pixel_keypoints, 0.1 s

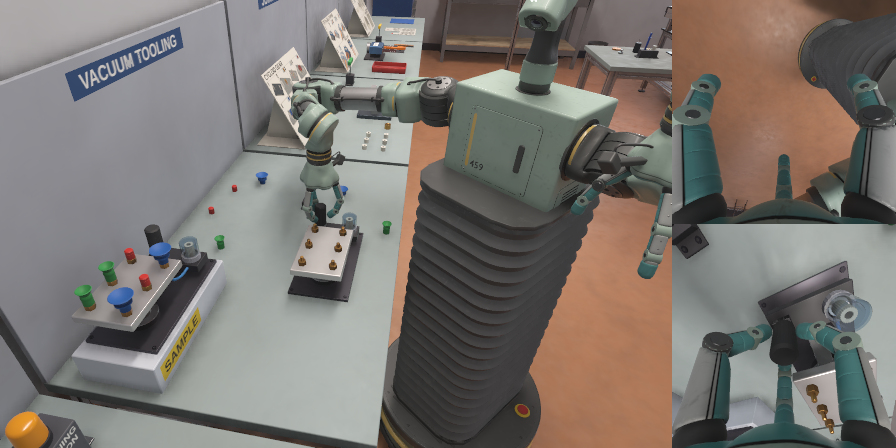R -41 -30 1112, 0 82 58, 43 52 -74, 33, tips 0 -25 146, 22 11 146, -21 13 146. L 422 12 606, 0 82 58, -62 -45 64, 142, tips 0 82 147, 71 -41 147, -71 -41 147. Base. Camera 700, 1 -82 -57

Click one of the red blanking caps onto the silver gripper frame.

R483417497478470500489487494t500495500i503503500m495501500 L836395500741474500859554500 B500500500
